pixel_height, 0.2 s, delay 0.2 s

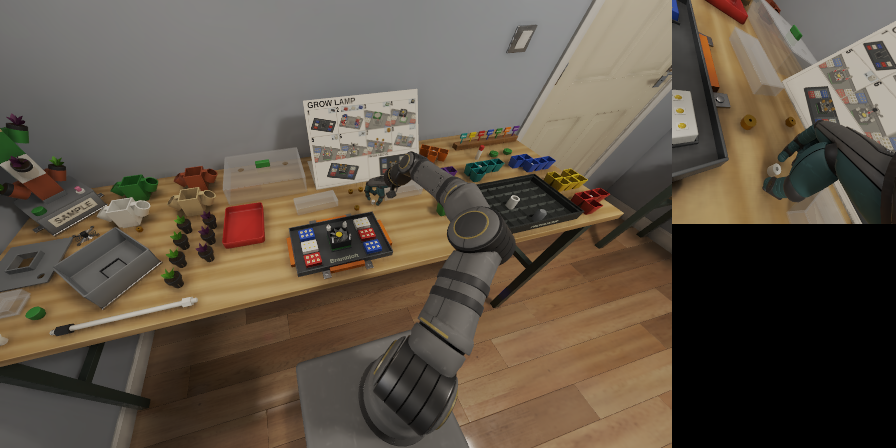R 131 589 646, 0 100 0, -72 0 70, 14, tips 12 20 105, 13 58 105, 6 36 62. Base. Camera 604, 0 74 67, 100 0 0

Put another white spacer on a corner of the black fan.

R373199015500500500489t500509500i500493500m500500500 B500500500
